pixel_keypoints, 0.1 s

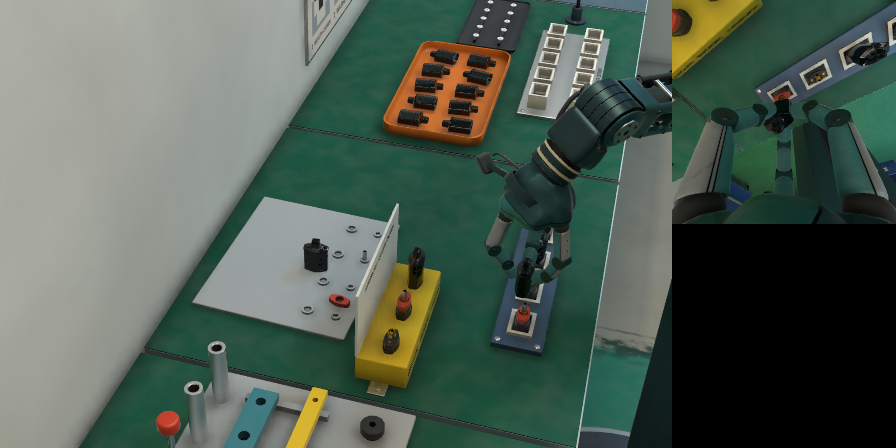R 254 56 1340, -1 78 62, 98 -12 17, 20, tips 0 -20 152, 14 8 152, -16 9 152. Base. Camera 979, 0 -79 -62

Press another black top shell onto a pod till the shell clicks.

R703480513682587512700584511t500509496i492496496m513494494 B500500500
